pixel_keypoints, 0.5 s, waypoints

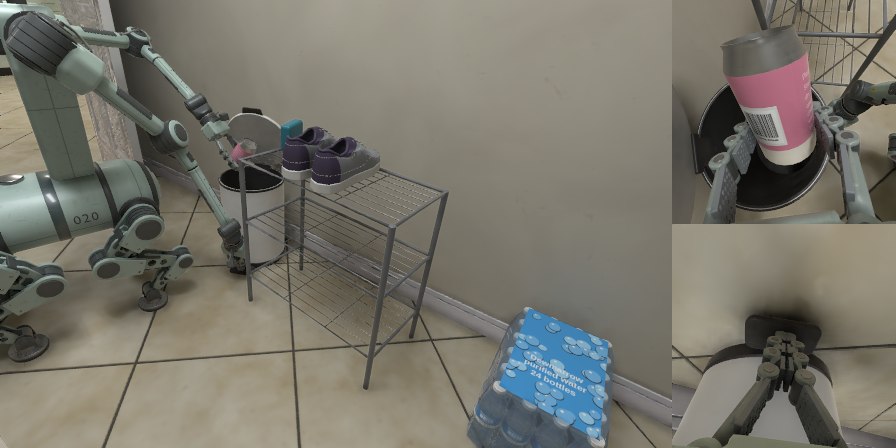R -372 165 1419, -5 61 79, -98 -19 9, 0. L -351 -228 1318, 57 80 20, -34 45 -82, 63. Camera 916, 6 -86 -50

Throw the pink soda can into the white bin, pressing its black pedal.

R400537501407563501402561501 L383363500395412493411399507
